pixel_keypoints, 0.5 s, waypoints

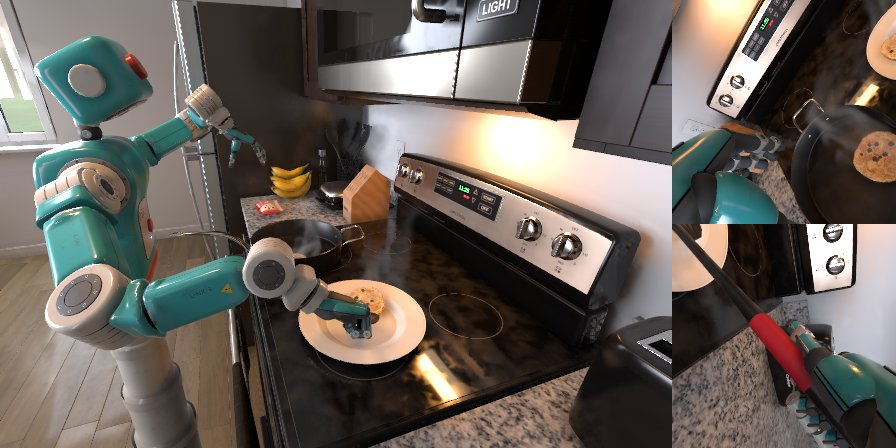R 29 165 434, 28 96 6, 90 -28 33, 0, tips 43 64 51, 14 27 44, 4 27 43, -6 25 39, -16 25 36. L -219 -149 811, 0 92 40, -94 13 -30, 63, tips 10 8 81, 14 -69 82, 3 -70 83, -8 -70 80, -19 -69 68. Camera 486, 0 -92 -40

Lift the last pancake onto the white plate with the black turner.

R495554501513687500527678500t499499501i499503494m499499497r499500498l499500500 L406332501
